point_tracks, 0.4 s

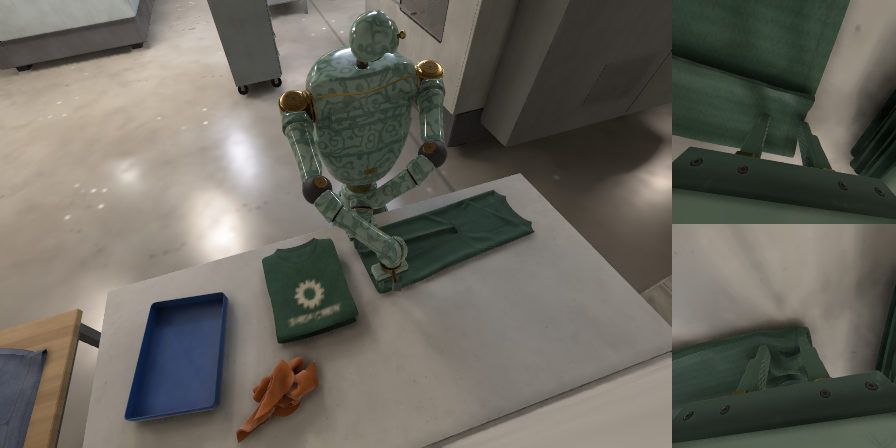R 183 206 1107, 8 61 79, -93 33 -16, 40. L 100 76 1240, 6 61 79, -93 32 -18, 39. Base. Camera 1853, -7 -61 -79
0: (388.9, 264.4, 1.013)
1: (394.6, 278.6, 1.112)
2: (379.2, 284.7, 1.102)
10: (360.6, 223.8, 1.145)
11: (353.6, 244.8, 1.235)
12: (367.3, 239.8, 1.245)
base: (0.000, 0.000, 0.000)

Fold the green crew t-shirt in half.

0: (383.9, 265.0, 1.018)
1: (390.0, 279.0, 1.117)
2: (374.7, 285.1, 1.108)
10: (360.6, 224.1, 1.147)
11: (353.8, 245.1, 1.236)
12: (367.4, 240.1, 1.247)
